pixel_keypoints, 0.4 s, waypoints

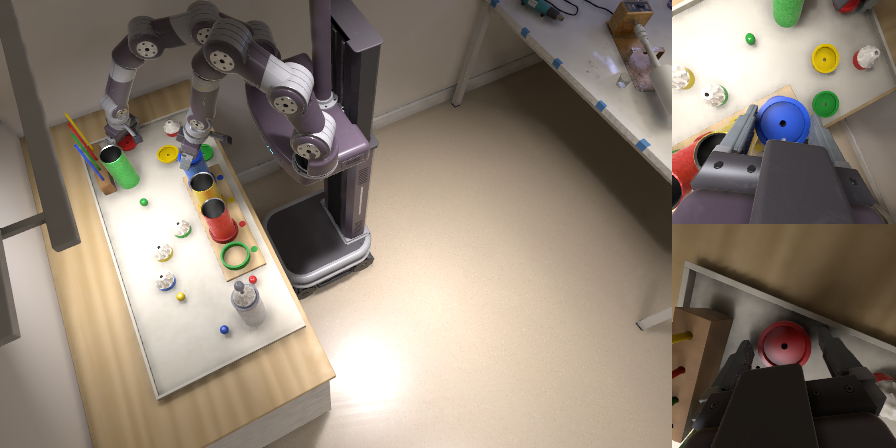R -742 -297 1593, -27 31 91, 51 -76 41, 94. L -447 -208 1379, -41 36 84, 18 -87 46, 72. Base. Camera 2101, 0 -47 -88

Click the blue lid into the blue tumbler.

R285349503280391503302358503 L361370508359385506351417509
